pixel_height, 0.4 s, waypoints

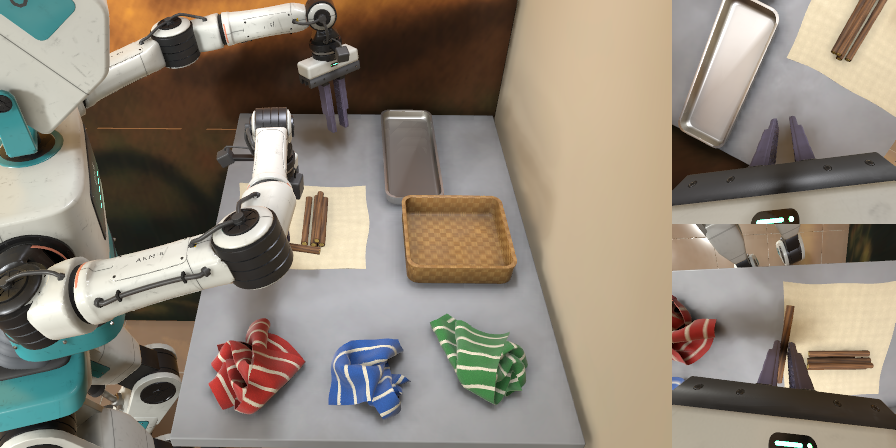R -102 869 877, 0 100 -1, 20 1 98, 14. L 5 857 1247, 14 98 -11, -82 5 -57, 21. Base. Camera 938, 0 68 73, 100 0 0

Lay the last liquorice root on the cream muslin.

R293220071501548500496 L337123081
